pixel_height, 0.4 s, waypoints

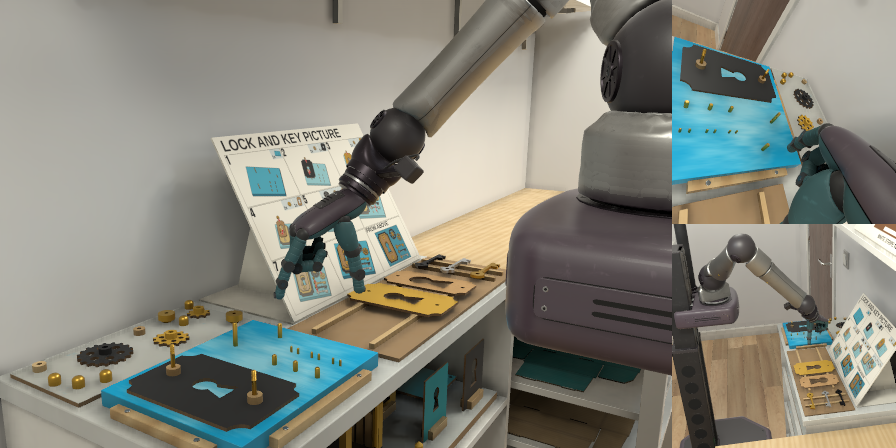R -21 273 834, -2 100 -5, -94 -4 -33, 69, tips 15 -10 123, 16 104 124, 6 43 74, -10 40 66, -21 39 60. Base. Camera 346, 0 22 98, 100 0 0

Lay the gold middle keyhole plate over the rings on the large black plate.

R385270069504439500499t500500500m500500500r500500500l500500500
